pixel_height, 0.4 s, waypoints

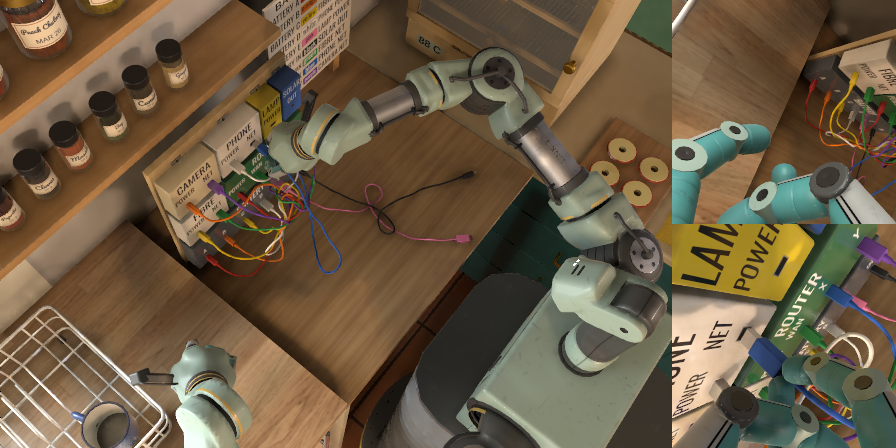R -93 1047 671, -44 82 36, 64 57 -51, 14, tips 0 28 100, 8 3 145, -8 2 145. L -198 1035 290, -27 77 58, -34 -64 69, 29, tips 0 -29 102, 17 -9 146, -17 -9 146. Base. Camera 1333, 2 89 45, 100 -2 0

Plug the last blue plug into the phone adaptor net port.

R268152285500499500486t500500500i490498495m510500495 L196350298500500500501t500500500i500501500m500500500 B500500500
